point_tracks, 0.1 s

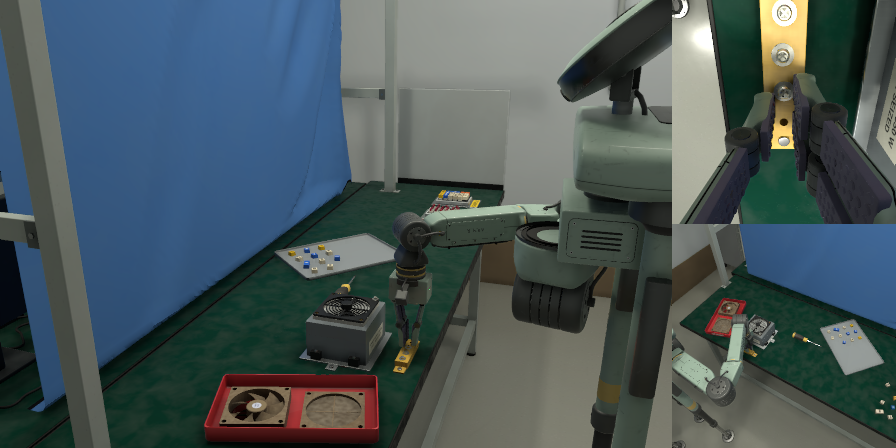R 162 248 1377, 2 95 32, -93 -10 34, 12. Base. Camera 712, -2 -95 -31
0: (409.4, 285.5, 1.339)
1: (415.4, 336.4, 1.372)
2: (401.5, 334.1, 1.383)
base: (0.000, 0.000, 0.000)

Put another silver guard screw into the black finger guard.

0: (409.5, 288.4, 1.342)
1: (415.4, 339.0, 1.375)
2: (401.6, 336.7, 1.386)
